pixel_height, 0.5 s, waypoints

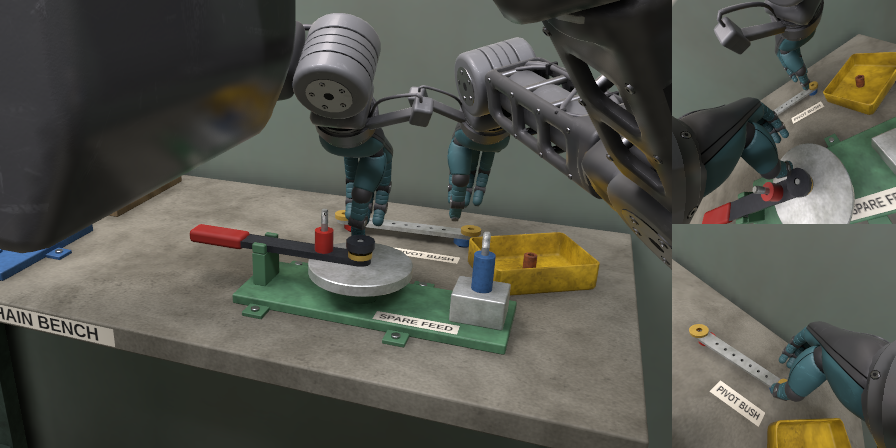R 166 323 878, -8 99 6, 20 -4 98, 35, tips 15 22 124, 21 72 126, 4 72 125, -12 73 121. L 41 303 752, -1 100 0, -24 0 -97, 37, tips 9 -22 123, 21 -75 125, 4 -75 126, -13 -75 122. Base. Camera 383, 0 38 93, 100 -1 0

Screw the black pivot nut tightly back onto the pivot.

R456202060500499500501t500500500i500501500m500500500r500501500 L370233080500500500505t509505502i500500500m500500500r500501500 B500500500
